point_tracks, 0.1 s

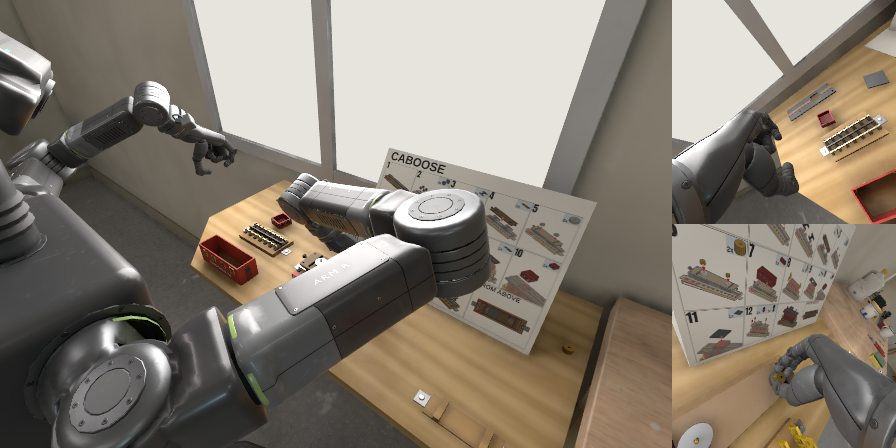R 54 113 734, 3 83 56, 99 5 -13, 11, tips 15 32 125, 24 58 126, 6 59 125, -10 42 56, -22 42 50. L -307 -137 908, 4 83 56, -64 45 -62, 23, tips 17 -20 106, 17 -74 107, 6 -44 74, -10 -40 66, -21 -39 59. Base. Camera 586, -3 -82 -56
0: (361.0, 230.4, 0.667)
1: (353.0, 276.2, 0.736)
2: (367.9, 277.3, 0.732)
3: (0.015, 0.032, 0.125)
4: (0.024, 0.058, 0.126)
5: (0.006, 0.059, 0.125)
6: (-0.010, 0.042, 0.056)
7: (-0.022, 0.042, 0.050)
10: (206.0, 125.4, 0.841)
11: (210.1, 173.6, 0.895)
12: (224.3, 167.7, 0.922)
13: (0.017, -0.020, 0.106)
14: (0.017, -0.074, 0.107)
15: (0.006, -0.044, 0.074)
16: (-0.010, -0.040, 0.066)
17: (-0.021, -0.039, 0.059)
base: (0.000, 0.000, 0.000)

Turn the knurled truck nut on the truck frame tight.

0: (361.0, 230.6, 0.667)
1: (352.6, 276.2, 0.737)
2: (368.3, 277.7, 0.732)
3: (0.015, 0.031, 0.125)
4: (0.024, 0.060, 0.125)
5: (0.006, 0.061, 0.125)
6: (-0.010, 0.041, 0.055)
7: (-0.021, 0.042, 0.051)
10: (206.1, 125.1, 0.839)
11: (210.2, 173.5, 0.893)
12: (224.5, 167.5, 0.920)
13: (0.016, -0.020, 0.107)
